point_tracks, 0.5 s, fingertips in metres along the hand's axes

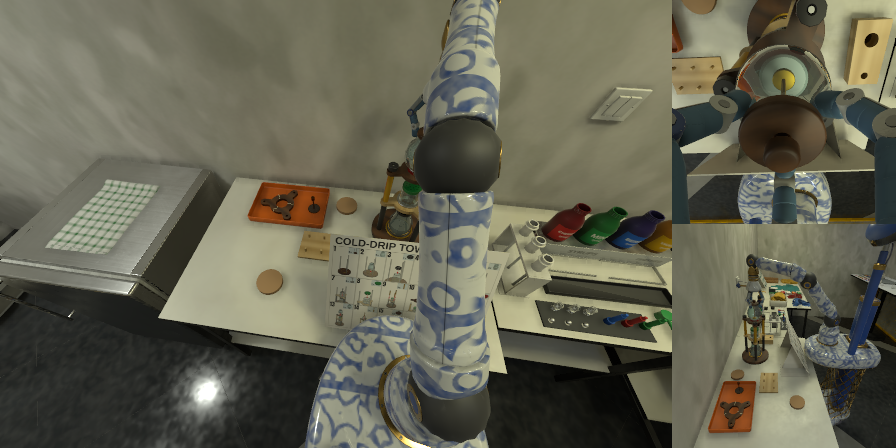R 229 -213 621, -1 60 80, 76 53 -39, 50, tips 0 -34 146, 28 17 147, -28 17 146. Base. Head 8 53. Camera 774, 0 -60 -80
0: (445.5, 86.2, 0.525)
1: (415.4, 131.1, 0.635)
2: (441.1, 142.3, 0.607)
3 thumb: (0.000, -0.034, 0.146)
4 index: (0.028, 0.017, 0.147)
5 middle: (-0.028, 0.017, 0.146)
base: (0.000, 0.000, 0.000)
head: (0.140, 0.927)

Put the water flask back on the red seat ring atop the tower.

0: (445.6, 86.4, 0.526)
1: (410.1, 128.9, 0.641)
2: (447.0, 145.1, 0.602)
3 thumb: (0.000, -0.048, 0.147)
4 index: (0.042, 0.025, 0.147)
5 middle: (-0.042, 0.025, 0.146)
